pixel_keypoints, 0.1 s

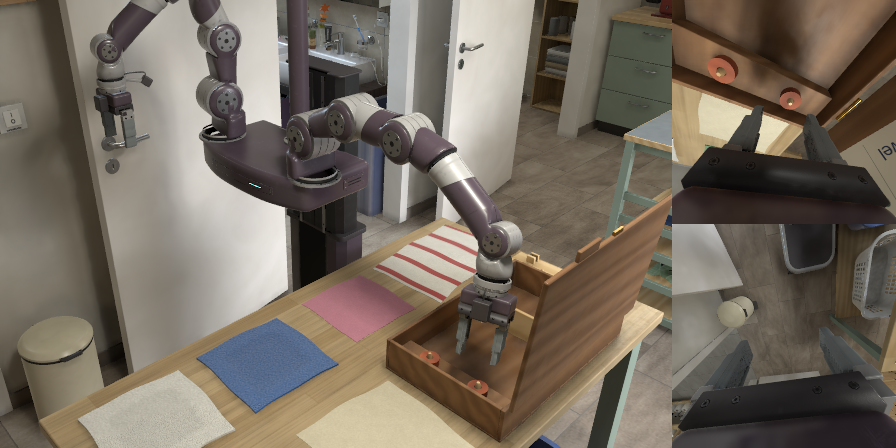R -550 -222 1716, 0 88 48, 69 34 -64, 94. L 270 242 1281, -12 96 26, 85 23 -46, 57. Base. Camera 953, 0 -88 -47

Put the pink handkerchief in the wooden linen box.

R277301499273361499295379499 L650602499658700499620680499 B491500500
